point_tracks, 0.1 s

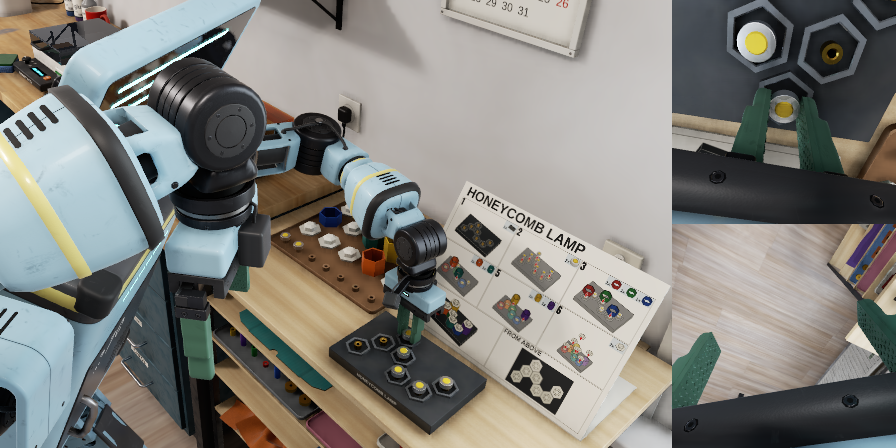R -107 89 632, -4 83 56, 15 -55 82, 110. L 139 205 1289, -3 83 55, -66 -43 62, 22. Base. Camera 927, 4 -83 -55
0: (212.9, 209.8, 0.565)
1: (198.8, 368.3, 0.578)
2: (239.1, 275.5, 0.685)
10: (414.3, 281.4, 1.223)
11: (400.3, 325.1, 1.302)
12: (416.3, 336.9, 1.276)
base: (0.000, 0.000, 0.000)

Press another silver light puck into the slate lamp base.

0: (212.2, 209.2, 0.565)
1: (198.1, 367.9, 0.578)
2: (238.6, 275.1, 0.685)
10: (414.6, 281.4, 1.223)
11: (404.6, 328.2, 1.295)
12: (412.2, 333.8, 1.283)
